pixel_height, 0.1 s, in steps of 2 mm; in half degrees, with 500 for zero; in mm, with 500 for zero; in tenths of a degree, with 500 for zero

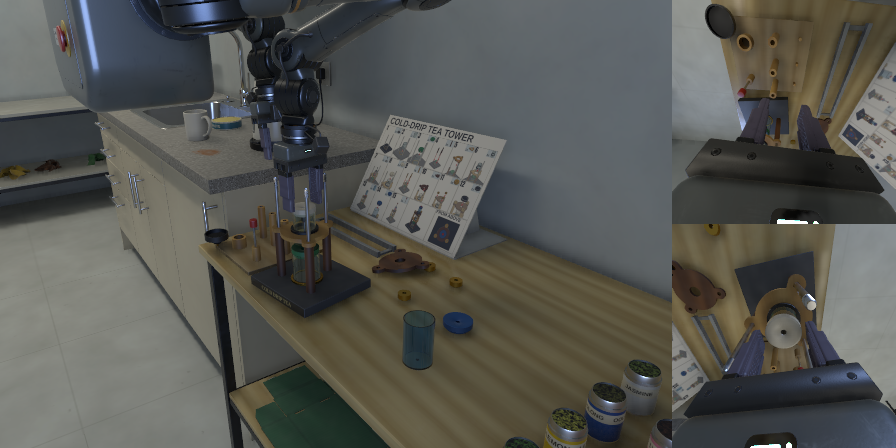R -76 353 988, 0 100 0, -76 0 -65, 58. L -145 311 1214, 8 99 -14, 89 0 46, 41. Base. Camera 1312, -1 38 93, 100 2 0

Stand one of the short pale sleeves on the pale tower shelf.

R301185496500500500500 L279165487504502502501 B500500500
